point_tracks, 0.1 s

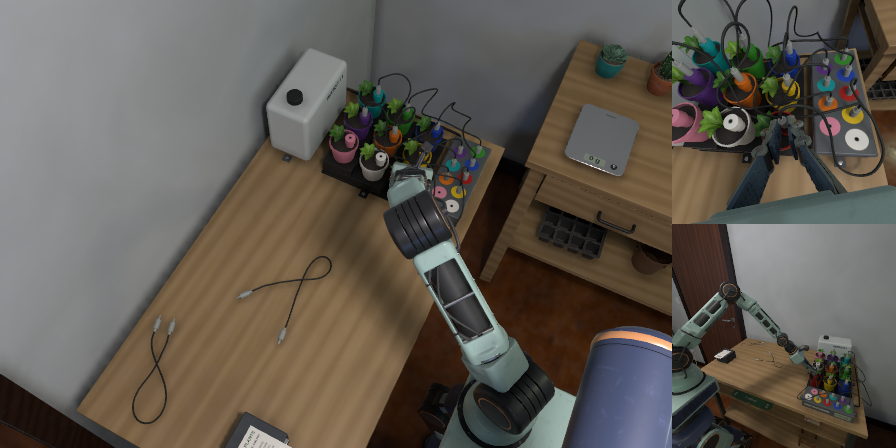R 198 -135 1666, 13 -18 98, 98 19 -9, 12. Base. Camera 1511, 0 -50 -87
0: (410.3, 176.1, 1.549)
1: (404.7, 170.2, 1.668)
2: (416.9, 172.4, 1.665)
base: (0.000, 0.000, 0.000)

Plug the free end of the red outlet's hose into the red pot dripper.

0: (409.3, 179.3, 1.561)
1: (406.1, 175.0, 1.680)
2: (413.7, 176.3, 1.678)
